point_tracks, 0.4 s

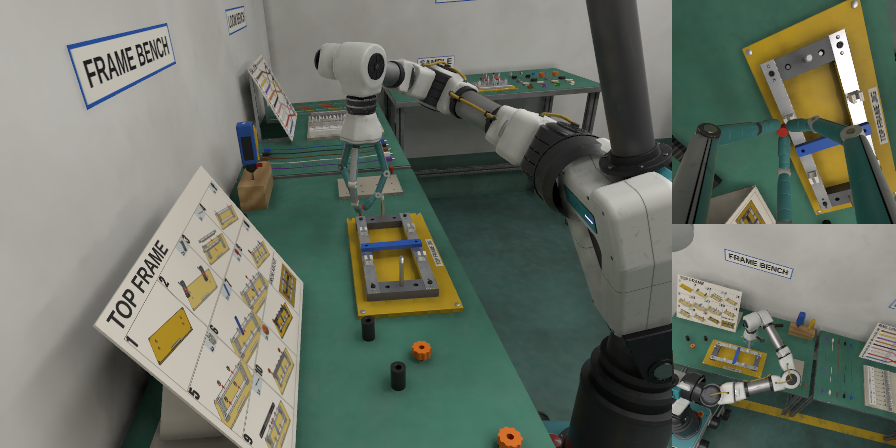R 53 -40 987, 2 89 46, 64 34 -68, 10, tips 0 -12 199, 8 5 199, -11 7 199. Base. Camera 510, -7 -89 -46
0: (360.0, 151.2, 0.931)
1: (355.1, 202.2, 0.997)
2: (364.4, 206.5, 0.977)
3: (0.000, -0.012, 0.199)
4: (0.008, 0.005, 0.199)
5: (-0.011, 0.007, 0.199)
base: (0.000, 0.000, 0.000)

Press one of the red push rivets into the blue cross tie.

0: (365.5, 171.0, 0.880)
1: (361.6, 224.4, 0.942)
2: (368.4, 227.8, 0.928)
3: (0.000, -0.007, 0.198)
4: (0.003, 0.003, 0.198)
5: (-0.005, 0.002, 0.196)
